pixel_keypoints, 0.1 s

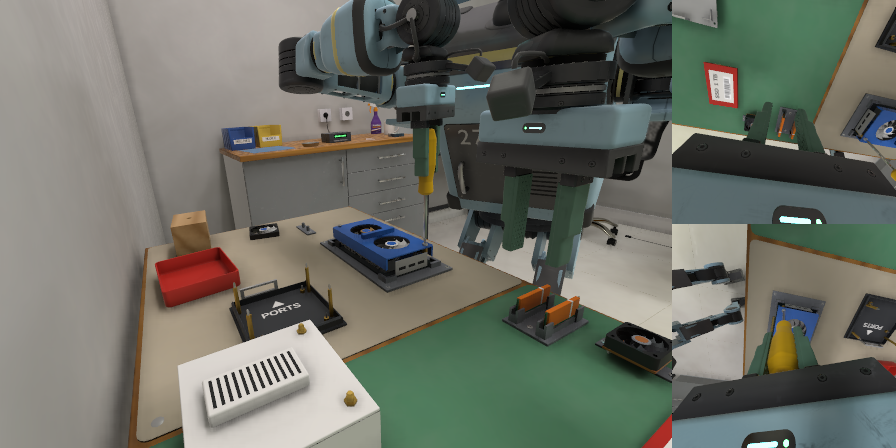R 146 -92 536, 7 95 31, -62 28 -73, 27. L 187 19 312, 6 94 32, -45 -26 85, 33. Base. Camera 274, -6 -95 -32

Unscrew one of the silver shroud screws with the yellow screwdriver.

R591293500594411474584414526 L716325499671515499726541499
